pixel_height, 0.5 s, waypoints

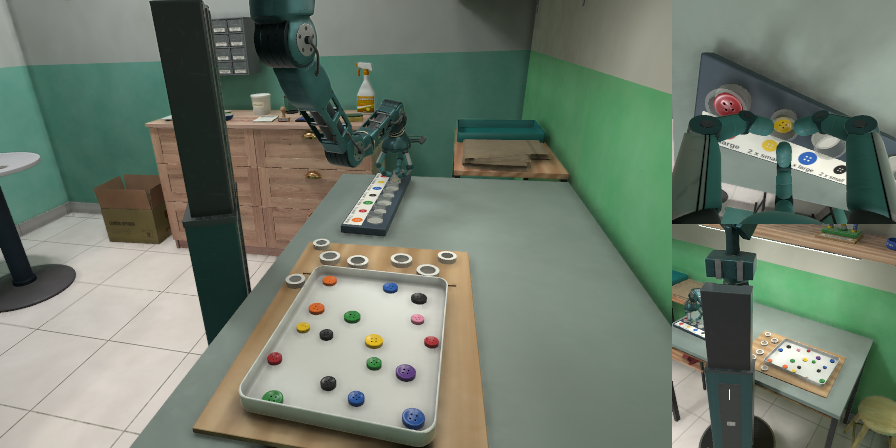R 186 460 1417, 0 100 0, -37 0 -93, 26, tips 0 -22 137, 18 11 137, -18 11 137. Base. Camera 509, -2 41 91, 100 4 0

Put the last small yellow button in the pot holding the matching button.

R397170086500508500543t500478515i520511515m483510514 B500500500
